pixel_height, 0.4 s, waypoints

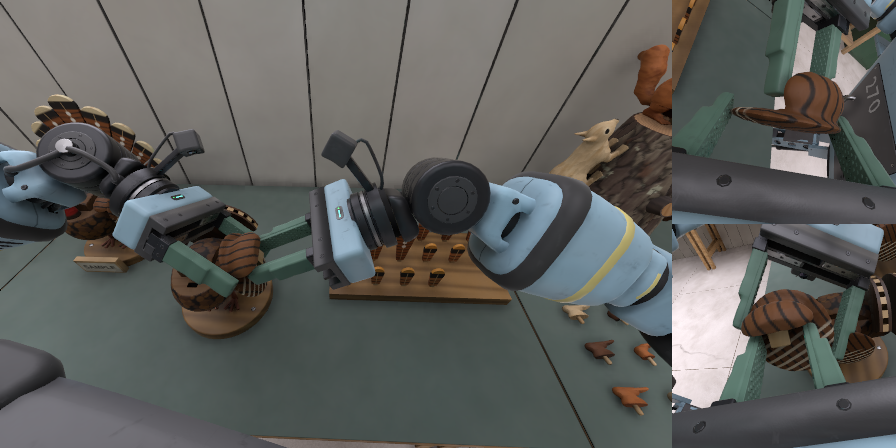R -85 243 181, -92 37 -11, -12 0 99, 35. L -111 259 185, 82 44 -37, -12 -49 -86, 87. Base. Head 13 46. Camera 474, 0 72 70, 100 0 0

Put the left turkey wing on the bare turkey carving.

R274253238500501498500 L243262216500501501490 B500500500 E500500
